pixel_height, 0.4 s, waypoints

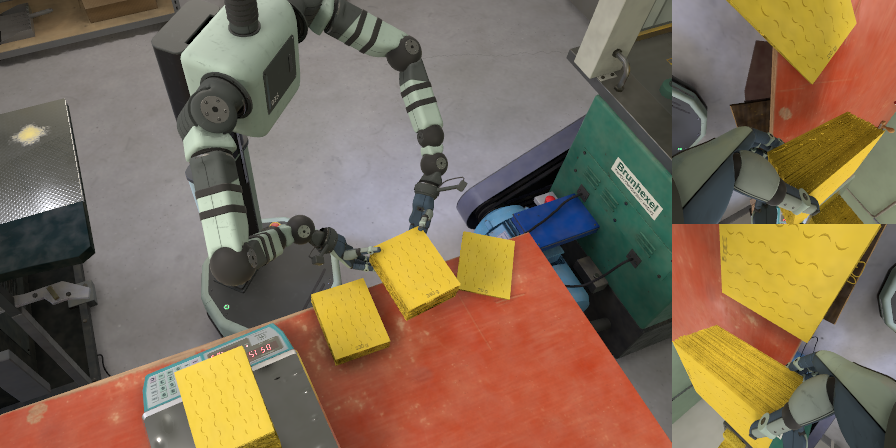R 95 1241 743, 99 -13 -12, 12 99 -3, 65, tips 13 1 106, 17 79 107, 3 78 106, -11 76 102. L 200 1239 802, -31 -19 -93, 6 -98 18, 66, tips 13 0 106, 18 -79 107, 4 -79 106, -10 -78 102. Camera 1352, 0 83 56, 100 0 0

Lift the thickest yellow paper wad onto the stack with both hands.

R361267155500502499484t497515501i500492502m500491500r500496500 L403244155502502500485t497484501i499509501m500509500r500503500
